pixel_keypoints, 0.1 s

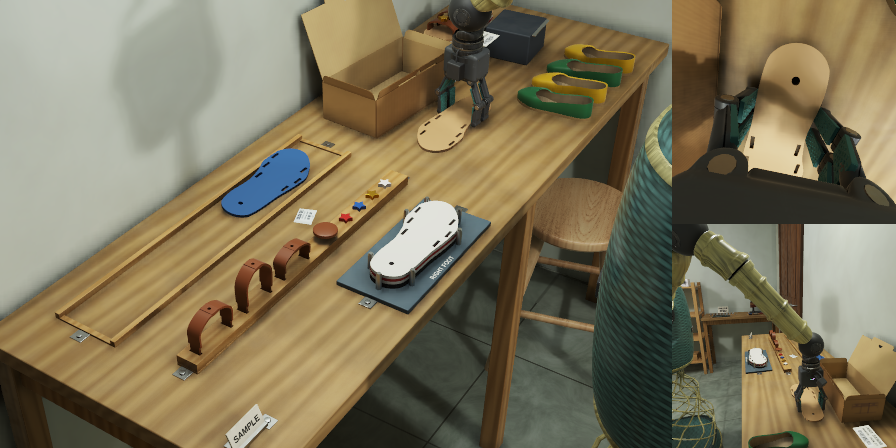R 270 -242 2176, 1 80 60, 76 38 -52, 73. Base. Camera 1080, 0 -82 -58

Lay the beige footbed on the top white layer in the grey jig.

R629251499609317498641336500 B500500500
